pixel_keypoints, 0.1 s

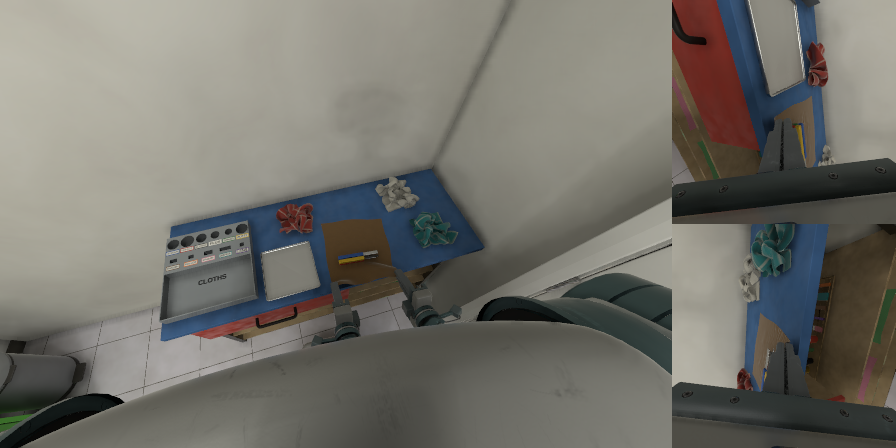R 218 174 822, -19 -49 85, 10 86 51, 2. L -4 212 800, -19 -48 86, -10 -86 -50, 2. Base. Head -12 58. Camera 1611, 0 -53 -85

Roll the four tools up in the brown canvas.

R578612500562572503561575497 L505635500497590503498594497
